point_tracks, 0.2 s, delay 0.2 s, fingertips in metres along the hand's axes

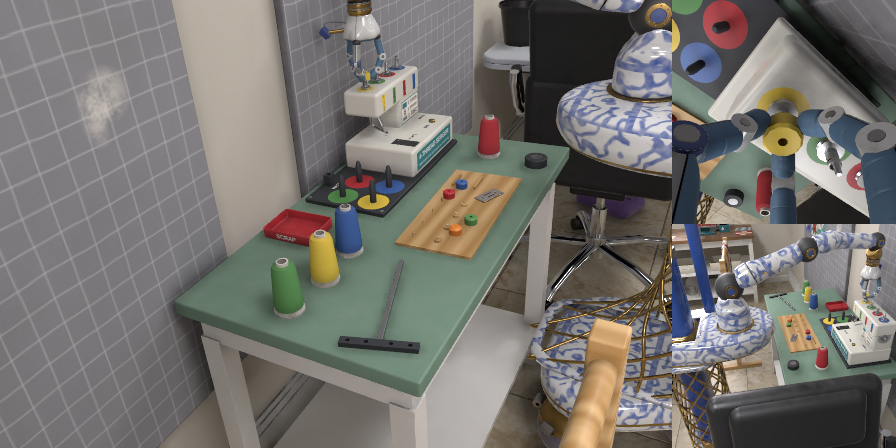R 72 -378 1593, 10 86 50, 34 -50 80, 21, tips 0 -19 146, 16 10 146, -16 9 147. Base. Camera 1470, -10 -86 -50
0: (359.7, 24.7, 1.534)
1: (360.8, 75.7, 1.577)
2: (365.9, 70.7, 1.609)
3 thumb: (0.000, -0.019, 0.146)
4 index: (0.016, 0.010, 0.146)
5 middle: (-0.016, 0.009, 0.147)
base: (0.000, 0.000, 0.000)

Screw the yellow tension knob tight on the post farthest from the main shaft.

0: (359.8, 24.2, 1.532)
1: (363.9, 75.4, 1.572)
2: (362.6, 70.0, 1.612)
3 thumb: (0.000, -0.022, 0.146)
4 index: (0.018, 0.012, 0.145)
5 middle: (-0.018, 0.010, 0.146)
